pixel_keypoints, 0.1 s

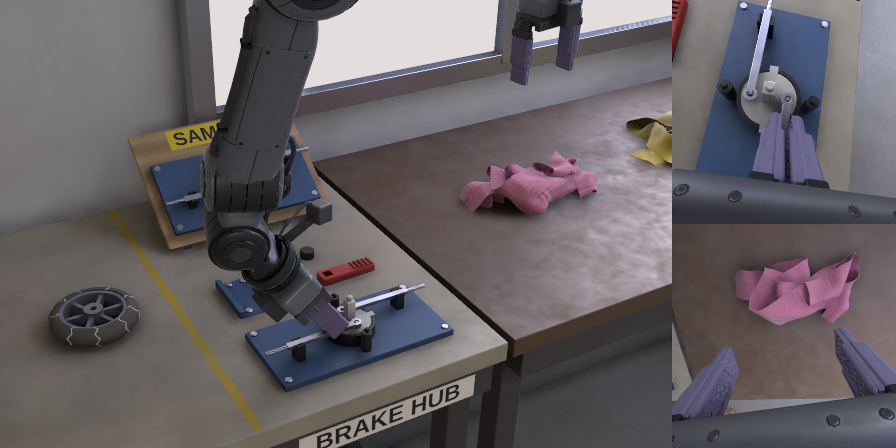R 321 -243 1450, -1 86 51, 79 -30 53, 94. L -5 125 1190, 52 56 65, 48 44 -76, 8. Base. Camera 759, 0 -86 -50

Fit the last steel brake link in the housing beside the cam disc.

R713154500 L443573501499653504491641499 B500500500
